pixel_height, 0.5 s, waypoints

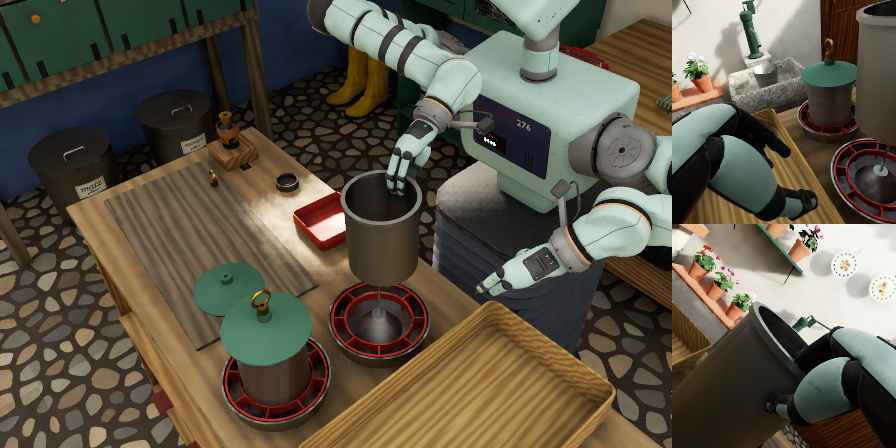R 75 621 766, -25 92 -30, -64 -39 -66, 0, tips 10 33 104, 17 44 104, 4 44 107. L 198 678 612, -35 82 45, 79 0 62, 23, tips 12 -14 105, 13 -64 105, 5 -36 62. Base. Camera 936, -4 67 74, 100 5 0

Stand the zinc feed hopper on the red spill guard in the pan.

R401193305498500503500t502519492i500491496m500491494 L491279257500500500499t500500500i500500500m500500500 B500500500
